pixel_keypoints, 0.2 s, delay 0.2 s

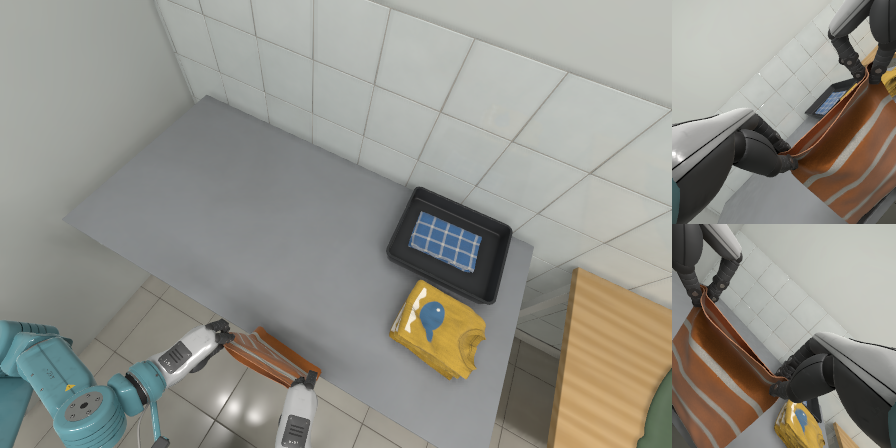R -60 301 573, 4 6 100, 25 -97 5, 0, tips 15 36 126, 21 49 125, 4 49 125. L -215 224 600, 21 15 97, -61 79 1, 0, tips 16 -39 125, 20 -51 126, 4 -46 125. Base. Camera 1692, 7 -47 -88

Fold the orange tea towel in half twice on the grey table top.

R456789460465747466468730468t501514496i499493498m500497498 L345687462383673468390662470t502479491i500516493m501505496 B500500500
